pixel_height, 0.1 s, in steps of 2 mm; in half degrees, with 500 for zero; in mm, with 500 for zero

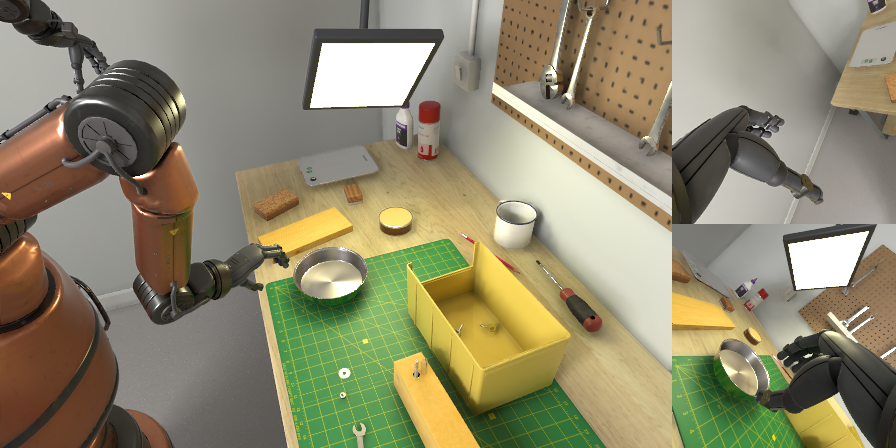R -178 591 627, 36 86 37, 60 -51 62, 45, tips 13 11 104, 18 68 106, 4 68 105, -10 69 102. L -526 311 938, 0 100 0, -17 0 -99, 81, tips 13 10 103, 18 -89 104, 3 -89 105, -11 -90 102. Camera 1618, -5 61 79, 100 9 0

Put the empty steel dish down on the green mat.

done
